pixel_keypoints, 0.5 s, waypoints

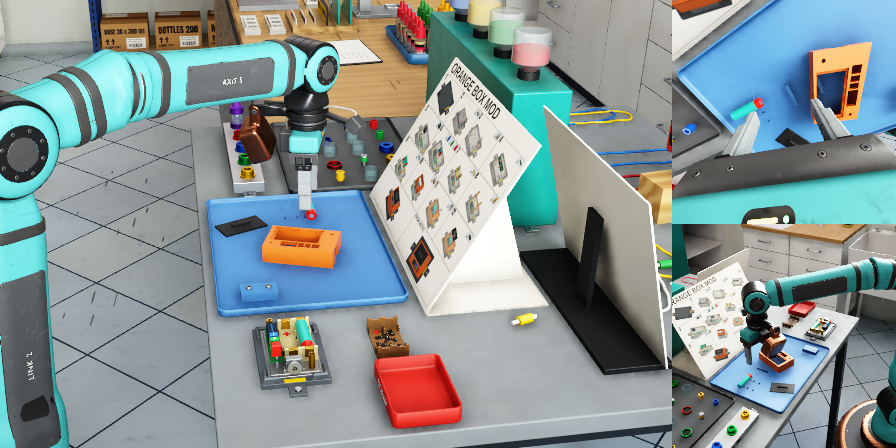R -47 -54 1609, -1 90 45, -10 44 -89, 73. Camera 756, 1 -89 -45

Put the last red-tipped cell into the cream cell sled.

R472343545469423543476455546
